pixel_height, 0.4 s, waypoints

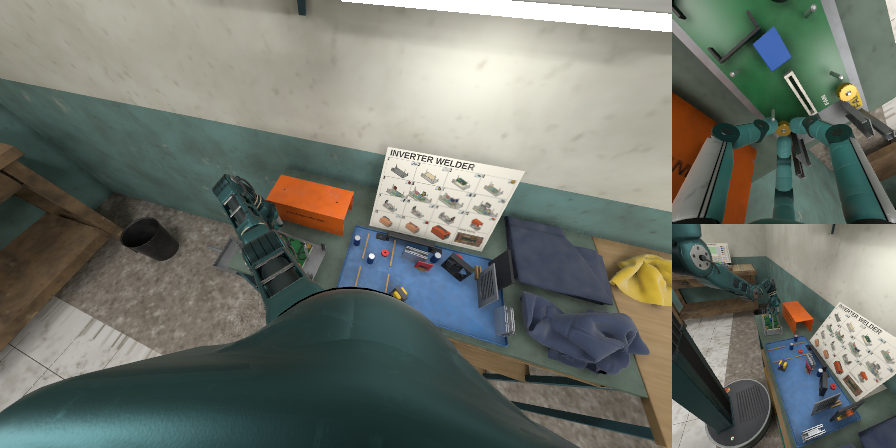R -255 713 430, -11 99 3, -99 -10 -6, 16, tips 0 -18 152, 14 8 152, -13 8 152. Base. Camera 754, 0 84 54, 100 0 0

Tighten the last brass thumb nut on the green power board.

R267229041500496501484t500505498i494497497m506497497 B500500500
